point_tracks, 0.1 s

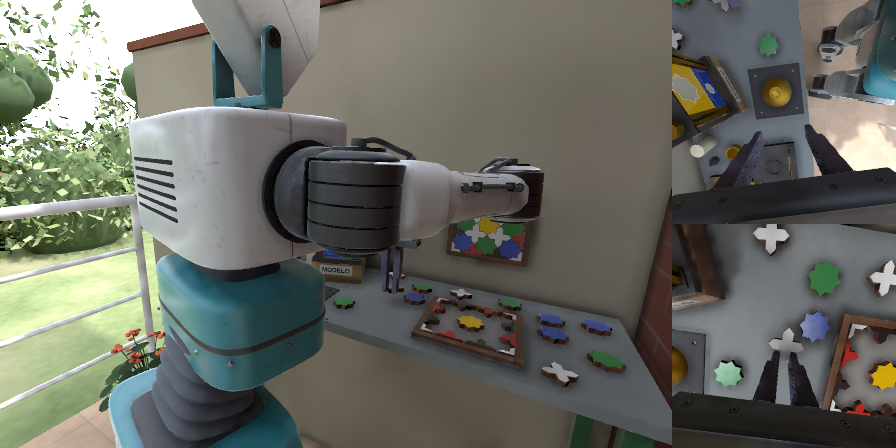R 140 162 827, -2 97 23, 87 13 -48, 15. L -153 5 873, -2 98 22, -48 18 -86, 70. Base. Camera 390, 2 -98 -22
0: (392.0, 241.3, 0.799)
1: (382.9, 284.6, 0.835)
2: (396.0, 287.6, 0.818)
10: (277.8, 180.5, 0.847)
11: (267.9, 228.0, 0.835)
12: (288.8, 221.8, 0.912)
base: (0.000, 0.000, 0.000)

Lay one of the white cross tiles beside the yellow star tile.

0: (409.0, 245.8, 0.759)
1: (401.6, 291.9, 0.791)
2: (409.8, 293.7, 0.781)
10: (277.9, 180.5, 0.847)
11: (267.9, 228.0, 0.835)
12: (288.8, 221.8, 0.912)
